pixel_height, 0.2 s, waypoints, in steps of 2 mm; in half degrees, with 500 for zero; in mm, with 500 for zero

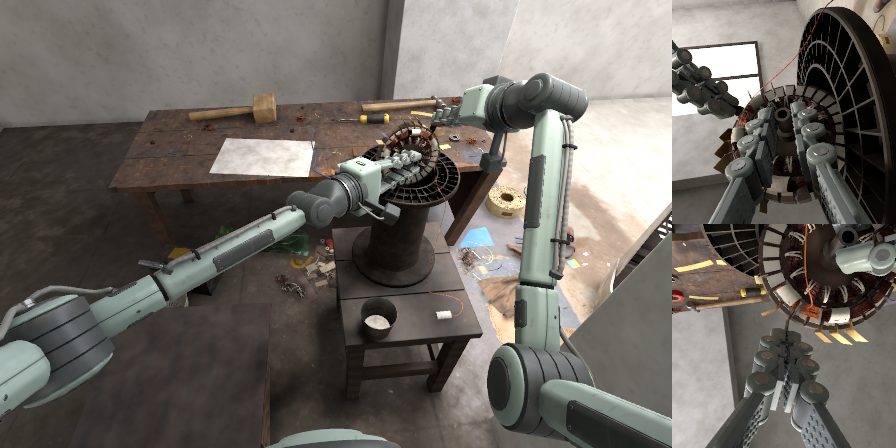R 199 347 616, -29 55 78, -93 -35 -10, 0. L 140 413 564, 74 14 66, -1 98 -20, 15. Camera 1091, 0 71 70, 100 0 0

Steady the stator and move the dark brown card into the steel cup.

R444115374500500500500 L409163339500500500485
